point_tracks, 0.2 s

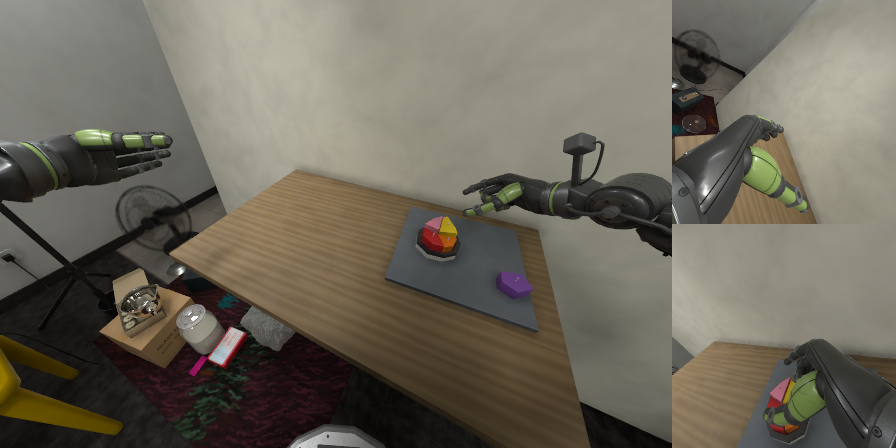R 303 -53 509, -72 27 64, 39 -60 70, 50, tips 15 3 125, 15 91 126, 6 44 74, -10 41 66, -21 39 59. L -301 -145 385, 78 -33 53, 62 29 -73, 96, tips 15 12 123, 21 -106 124, 4 -106 125, -13 -107 122, -28 -104 102. Base. Camera 456, -1 -77 -63
0: (536.7, 178.6, 0.432)
1: (468.7, 208.3, 0.485)
2: (468.0, 192.0, 0.534)
3: (0.015, 0.003, 0.125)
4: (0.015, 0.091, 0.126)
5: (0.006, 0.044, 0.074)
6: (-0.010, 0.041, 0.066)
7: (-0.021, 0.039, 0.059)
10: (59.8, 149.3, 0.321)
11: (162.1, 139.5, 0.343)
12: (158.4, 138.1, 0.427)
13: (0.015, 0.012, 0.123)
14: (0.021, -0.106, 0.124)
15: (0.004, -0.106, 0.125)
16: (-0.013, -0.107, 0.122)
17: (-0.028, -0.104, 0.102)
base: (0.000, 0.000, 0.000)

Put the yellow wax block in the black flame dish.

done
